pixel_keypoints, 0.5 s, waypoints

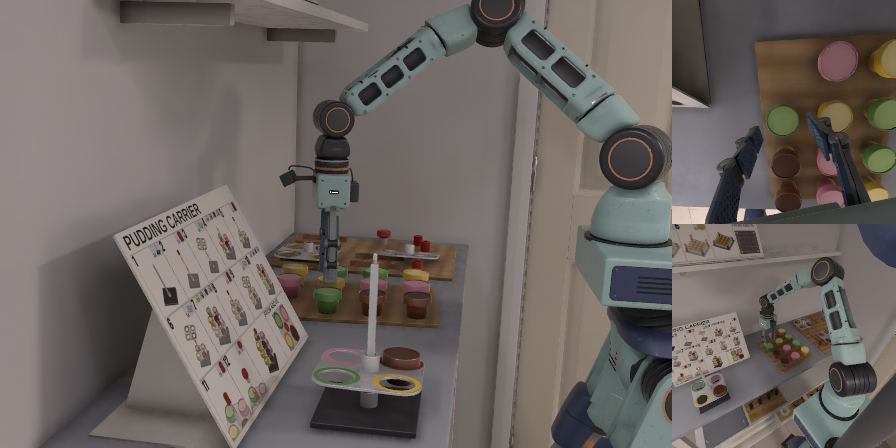R -15 82 1475, -4 98 21, -12 -21 97, 67. Base. Camera 474, 3 -98 -20

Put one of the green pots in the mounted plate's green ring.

R492498503493600503488581503 B500500500
